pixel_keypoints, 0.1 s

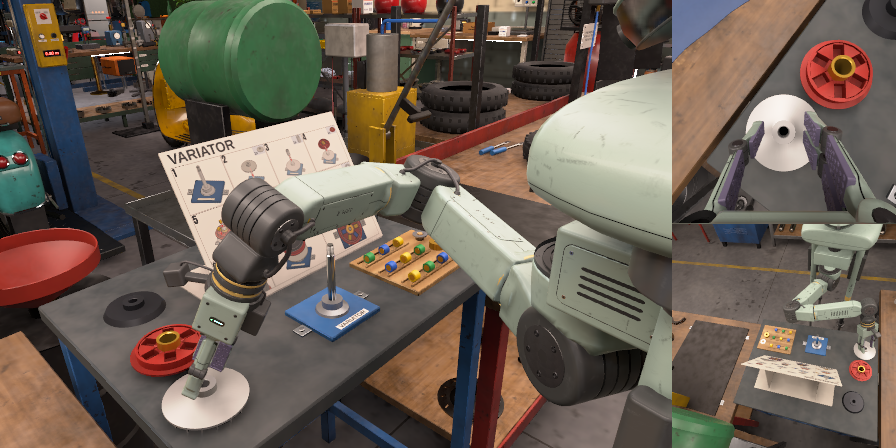R -176 192 672, -39 81 44, 16 -41 90, 50. Camera 500, -3 -91 -41

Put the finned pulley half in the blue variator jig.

R395622504357750503378697503
